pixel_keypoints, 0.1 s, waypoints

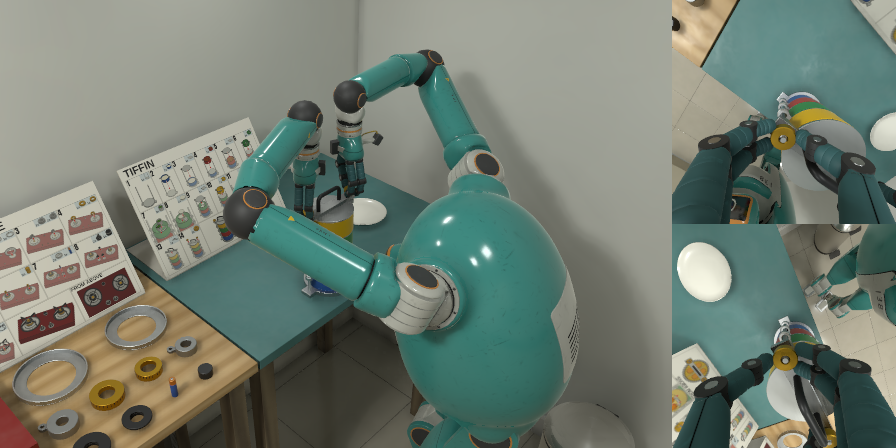R 31 -89 1610, 0 82 57, 41 52 -75, 21, tips 0 -20 145, 12 20 147, -12 18 147. L -65 -29 1526, 0 82 57, 13 -57 81, 21, tips 0 20 145, 12 -17 146, -12 -18 146. Base. Camera 1945, 0 -82 -57

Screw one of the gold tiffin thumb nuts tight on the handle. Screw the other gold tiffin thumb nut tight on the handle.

R512379499503440496520448503t500499500i500502500m500504500 L469411500466472500475488500t500499499i500497500m500498500 B500499500
